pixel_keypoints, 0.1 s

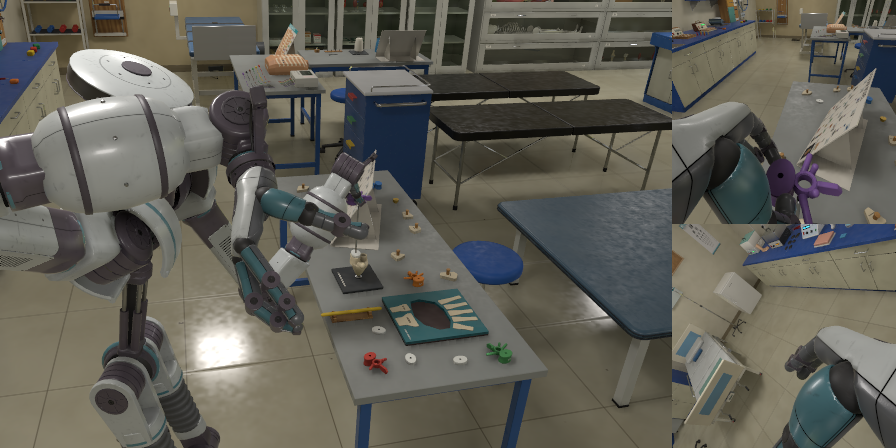R -14 57 739, 83 53 -18, -55 70 -46, 119, tips 21 -14 152, 30 130 154, 6 130 155. L 54 -80 2066, 36 63 69, 65 37 -67, 23, tips 24 -29 134, 25 -87 135, 9 -56 79. Base. Camera 1210, 3 -89 -46

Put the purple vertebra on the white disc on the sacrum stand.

R407491500 L508428502522467505517462500t501494498i501507498m500501501 B500500500
